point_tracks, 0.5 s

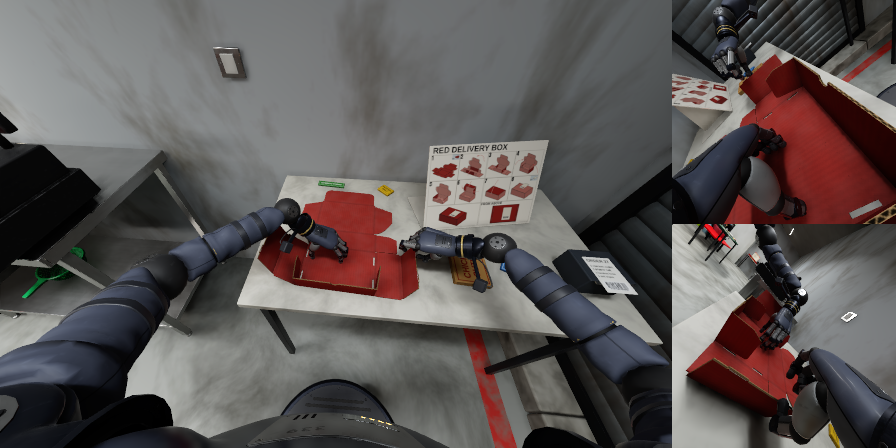R 226 92 684, -34 35 87, -88 -45 -16, 18, tips 17 26 102, 17 74 107, 6 44 74, -10 40 66, -21 39 60. L -30 112 745, 1 65 76, -99 -8 8, 81, tips 15 1 125, 21 -93 126, 3 -97 125, -12 -98 121, -27 -97 106. Base. Camera 649, 0 -66 -75
0: (438.0, 242.1, 0.579)
1: (414.0, 255.7, 0.687)
2: (403.8, 250.4, 0.681)
3: (0.017, 0.026, 0.102)
4: (0.017, 0.074, 0.107)
5: (0.006, 0.044, 0.074)
6: (-0.010, 0.040, 0.066)
7: (-0.021, 0.039, 0.060)
10: (324.3, 234.4, 0.654)
11: (311.0, 255.2, 0.749)
12: (341.2, 257.9, 0.741)
13: (0.015, 0.001, 0.125)
14: (0.021, -0.093, 0.126)
15: (0.003, -0.097, 0.125)
16: (-0.012, -0.098, 0.121)
17: (-0.027, -0.097, 0.106)
base: (0.000, 0.000, 0.000)

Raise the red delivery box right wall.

0: (421.3, 241.3, 0.595)
1: (399.4, 256.3, 0.700)
2: (388.6, 250.6, 0.692)
3: (0.017, 0.022, 0.106)
4: (0.018, 0.067, 0.107)
6: (-0.011, 0.040, 0.066)
10: (324.1, 238.7, 0.669)
11: (309.6, 258.6, 0.763)
12: (340.1, 261.8, 0.756)
13: (0.015, 0.003, 0.124)
14: (0.021, -0.097, 0.126)
15: (0.004, -0.097, 0.126)
16: (-0.012, -0.097, 0.122)
17: (-0.028, -0.098, 0.105)
base: (0.000, 0.000, 0.001)
